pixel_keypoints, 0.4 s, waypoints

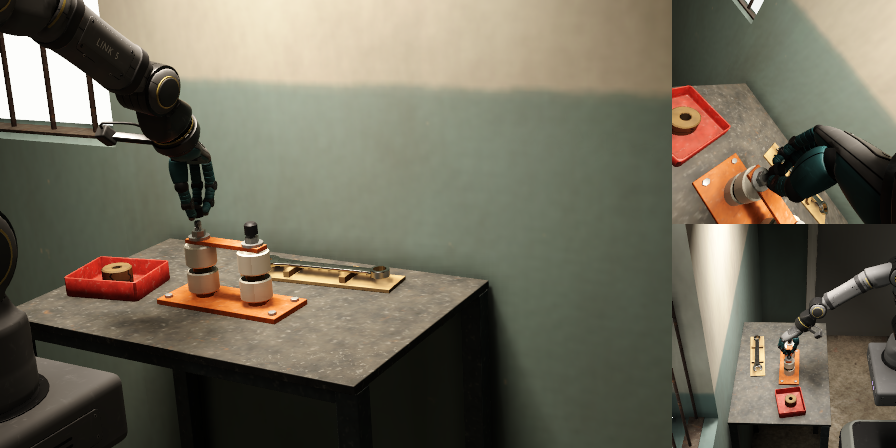R -192 -20 1474, 7 96 29, 36 -29 89, 12, tips 13 28 104, 20 53 105, 5 52 105. Base. Camera 1319, -6 -96 -28

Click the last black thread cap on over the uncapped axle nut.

R351355500356486503363480496t500504499i499497499m500499499
